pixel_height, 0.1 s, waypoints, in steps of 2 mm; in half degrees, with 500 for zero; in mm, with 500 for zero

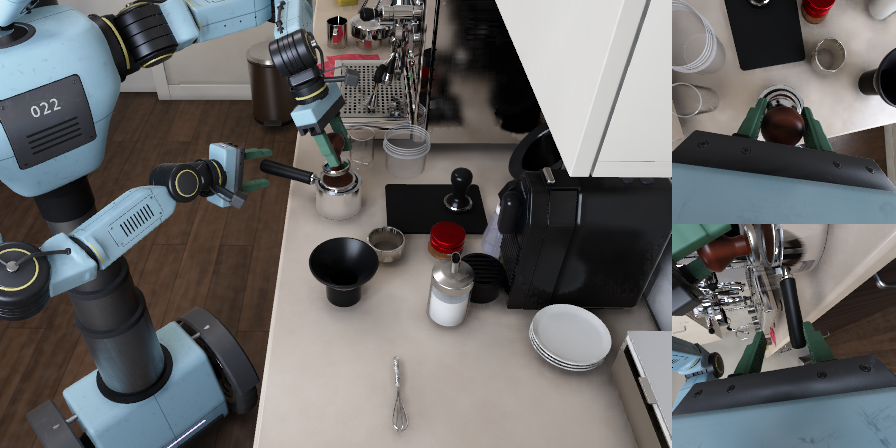R -156 717 974, 65 35 68, -14 93 -35, 52. L -5 676 964, 38 91 -18, -41 -1 -91, 48. Camera 1721, -1 67 75, 100 2 0

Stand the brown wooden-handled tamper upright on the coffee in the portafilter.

R263167502500500499500 L338152522500500500490
